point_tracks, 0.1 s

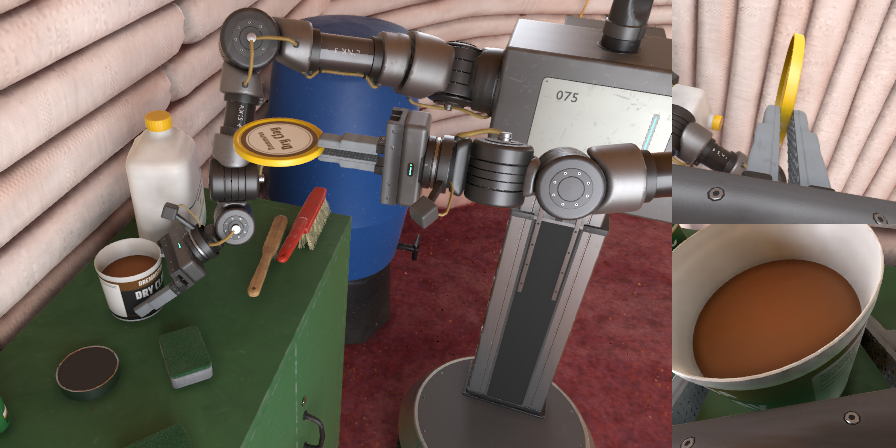R -353 113 1072, -82 57 0, -38 -55 74, 110. L -9 -95 749, -97 -16 18, 3 -81 -59, 8. Camera 768, 3 -81 -59
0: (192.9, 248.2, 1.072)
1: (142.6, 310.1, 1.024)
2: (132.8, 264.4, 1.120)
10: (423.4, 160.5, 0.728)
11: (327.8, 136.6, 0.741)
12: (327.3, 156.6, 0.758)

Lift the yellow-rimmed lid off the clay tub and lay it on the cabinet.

0: (192.7, 248.0, 1.072)
1: (142.5, 309.9, 1.024)
2: (132.7, 264.3, 1.120)
10: (423.5, 160.3, 0.728)
11: (328.0, 137.5, 0.742)
12: (327.5, 155.3, 0.757)
